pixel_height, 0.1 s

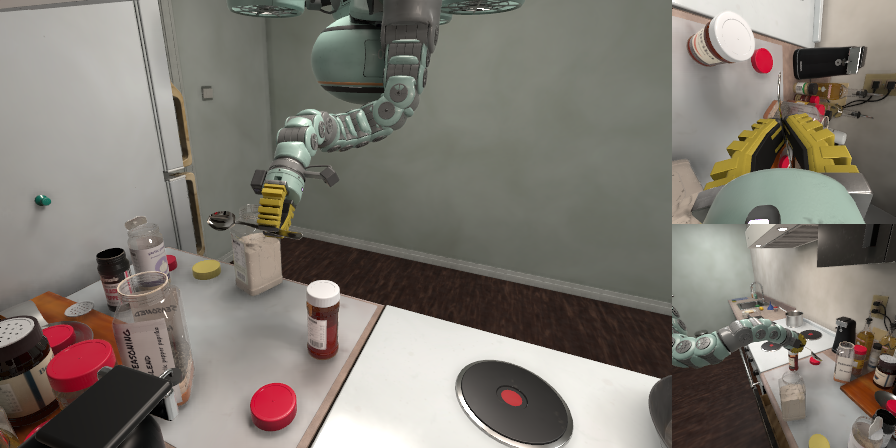R -105 236 540, -17 62 -76, -13 -78 -61, 1. Camera 450, 1 39 92, 100 -2 0

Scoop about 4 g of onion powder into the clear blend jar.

R261217231474516504499
